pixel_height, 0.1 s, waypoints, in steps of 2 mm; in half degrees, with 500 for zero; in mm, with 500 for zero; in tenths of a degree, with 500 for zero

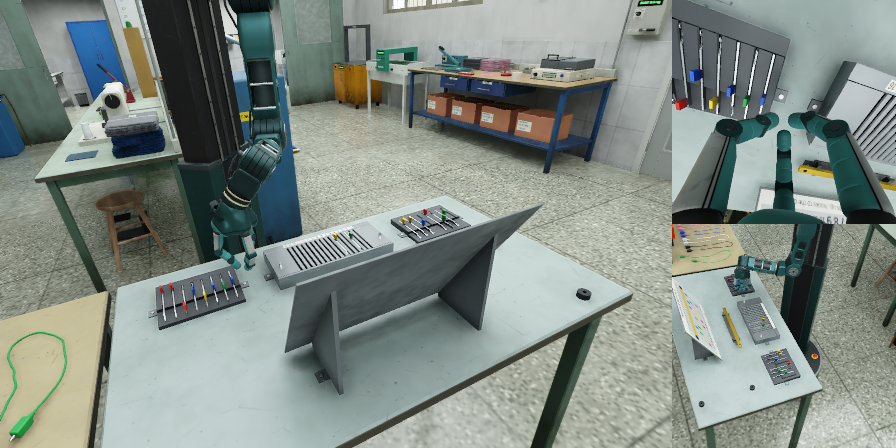R -248 480 716, 1 100 -1, 98 -1 22, 14, tips 0 -16 153, 13 7 152, -13 8 153. Base. Camera 1375, -3 48 88, 100 6 0

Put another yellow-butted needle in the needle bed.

R210274447501526502499t500501499i500500500m500500500 B500500500
